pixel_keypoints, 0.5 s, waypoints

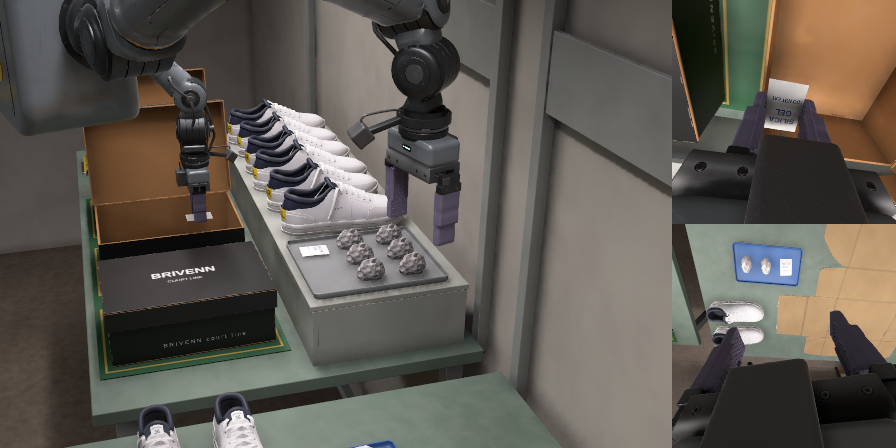R 111 -4 1171, 0 91 42, 52 35 -78, 94. L -325 -25 2083, 0 91 41, -28 -40 88, 37. Base. Camera 1004, 0 -91 -42

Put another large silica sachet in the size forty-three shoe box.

R586366500 L339443536341505533344517537 B500499500
